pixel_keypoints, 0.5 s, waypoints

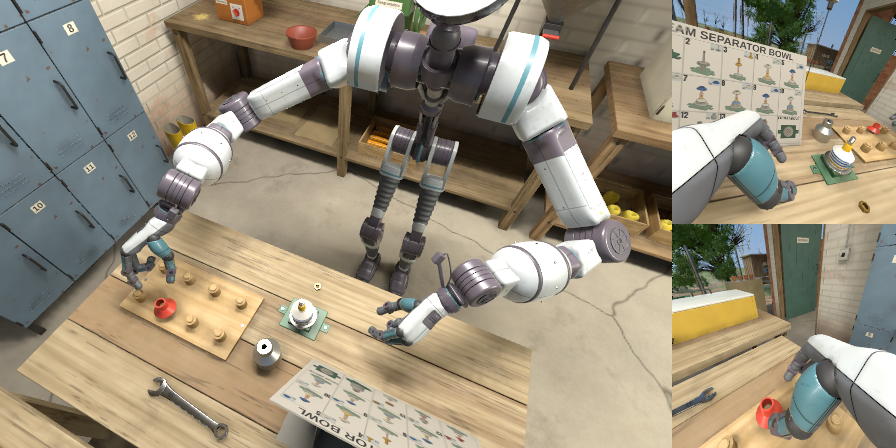R -479 147 863, 11 94 31, -98 16 -15, 38, tips 22 18 153, 21 98 155, 9 55 93. L 109 245 830, -65 19 73, 41 -72 56, 19, tips 21 -30 153, 22 -85 155, 9 -54 93. Base. Camera 899, 2 -61 -79

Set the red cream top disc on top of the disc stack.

R311552523334609521315614523t500507500i500492500m500500500 L581644500544631503538655498t500500500i500500500m500500500 B500500500
